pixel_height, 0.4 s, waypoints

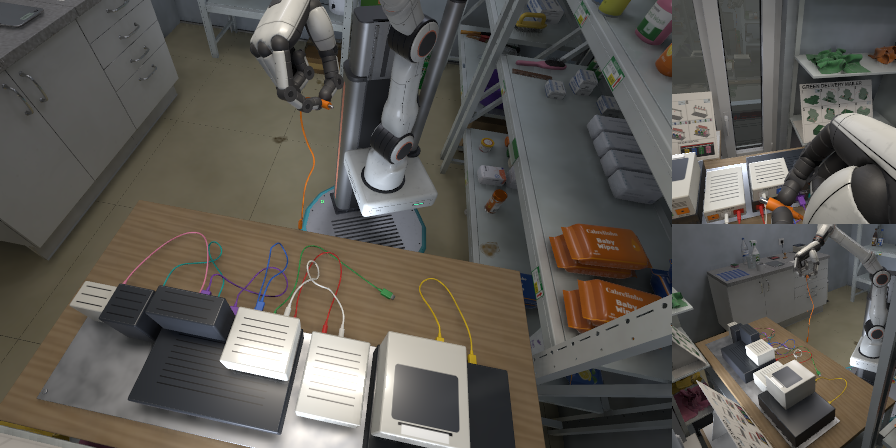R -6 343 469, 38 86 -34, -67 0 -74, 0, tips 25 53 155, 26 77 157, 9 64 88, -15 61 79, -32 60 72. Base. Camera 810, 5 82 57, 100 -5 0

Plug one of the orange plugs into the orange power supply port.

R336097498498506497500t504522488i505479487m500500500r500500500l501500500 B500500500
